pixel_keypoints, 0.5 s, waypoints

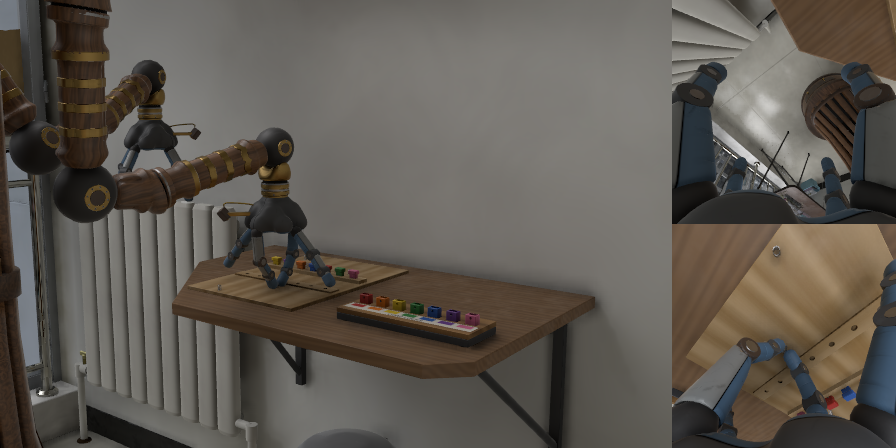R -127 118 1721, 0 99 17, 62 -14 77, 5, tips 0 -12 180, 146 0 158, 0 13 180, -146 0 158. L -455 -79 2001, 0 99 17, 88 8 -47, 195, tips 0 110 179, 110 0 179, 0 -110 179, -110 0 179. Camera 432, 0 -99 -17

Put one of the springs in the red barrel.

R439488498437572499443570496t500501499i493500506m500497498r507500506 L316379500
